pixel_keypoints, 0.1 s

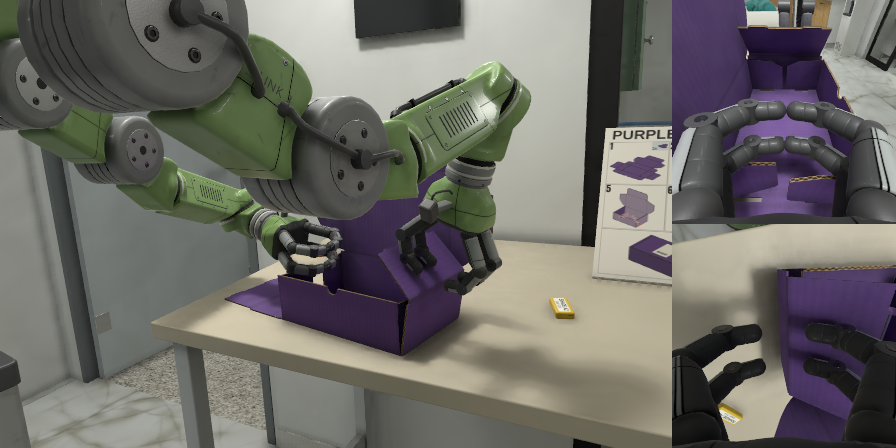R 144 77 758, -17 90 41, -74 -39 55, 36, tips 19 -26 131, 18 26 131, -18 26 130, -18 -26 131. L -6 61 910, 75 35 -56, -65 22 -73, 0, tips 18 9 129, 18 -6 128, -18 -6 127, -18 8 128. Base. Camera 352, -6 -97 -22

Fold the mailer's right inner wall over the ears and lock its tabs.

R608465520609594516573568520t500500500i500500500m500500500r500500500 L445521500491560499498555499t500486491i500520486m500518487r500480486 B500500500
